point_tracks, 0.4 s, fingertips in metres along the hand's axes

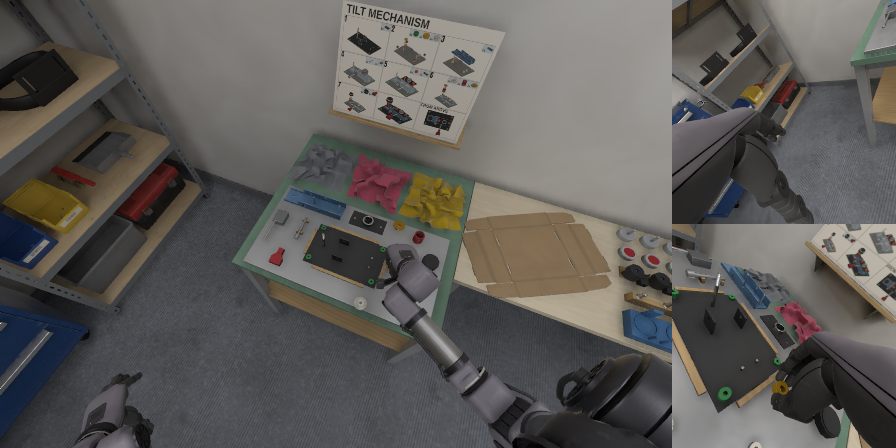R 166 129 872, 0 48 88, -5 -88 48, 16, tips 15 32 123, 22 62 125, 5 64 125, -12 42 57, -28 39 51. L -447 408 664, 0 50 87, 58 71 -41, 96, tips 15 12 123, 26 -105 124, 5 -106 125, -16 -106 122, -40 -102 103. Base. Head -36 60. Camera 1668, 0 -50 -87
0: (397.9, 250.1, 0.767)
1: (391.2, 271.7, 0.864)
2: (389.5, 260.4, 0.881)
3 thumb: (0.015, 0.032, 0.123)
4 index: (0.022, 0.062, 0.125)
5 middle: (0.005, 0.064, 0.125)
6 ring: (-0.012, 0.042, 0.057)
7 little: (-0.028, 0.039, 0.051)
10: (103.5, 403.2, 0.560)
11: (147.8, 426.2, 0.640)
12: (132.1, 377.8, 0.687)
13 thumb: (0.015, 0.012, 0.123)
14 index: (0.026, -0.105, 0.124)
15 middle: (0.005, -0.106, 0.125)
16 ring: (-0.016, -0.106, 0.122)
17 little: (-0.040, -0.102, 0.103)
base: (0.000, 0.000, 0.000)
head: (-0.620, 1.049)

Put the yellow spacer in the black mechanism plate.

0: (365.6, 232.1, 0.768)
1: (362.9, 253.2, 0.868)
2: (360.6, 247.2, 0.878)
3 thumb: (0.015, 0.040, 0.121)
4 index: (0.022, 0.059, 0.124)
5 middle: (0.005, 0.059, 0.123)
6 ring: (-0.012, 0.043, 0.056)
7 little: (-0.028, 0.040, 0.051)
10: (103.5, 403.1, 0.560)
11: (147.9, 426.1, 0.641)
12: (132.3, 377.7, 0.688)
head: (-0.618, 1.049)
